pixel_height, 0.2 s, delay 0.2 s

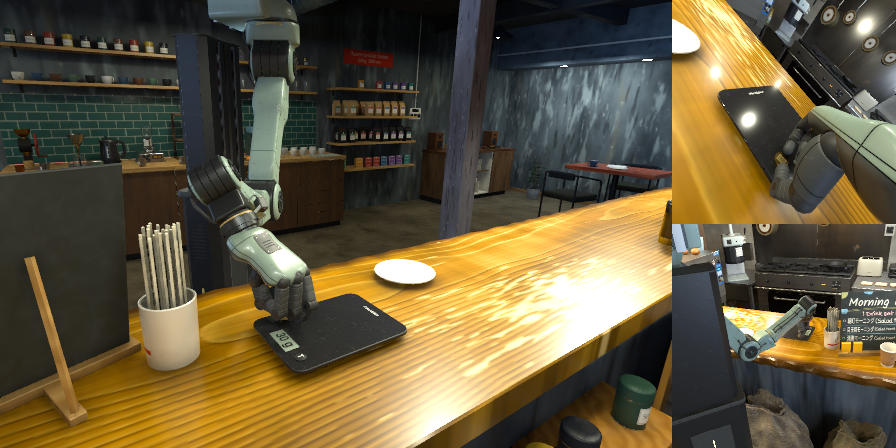R -86 350 609, 0 100 0, 85 0 -53, 8, tips 23 36 128, 24 75 131, 8 52 85, -13 48 75. Camera 373, 0 28 96, 100 -2 0

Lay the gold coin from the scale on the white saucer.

R282306047500500500497t500501500i501496498m500501496r500501497
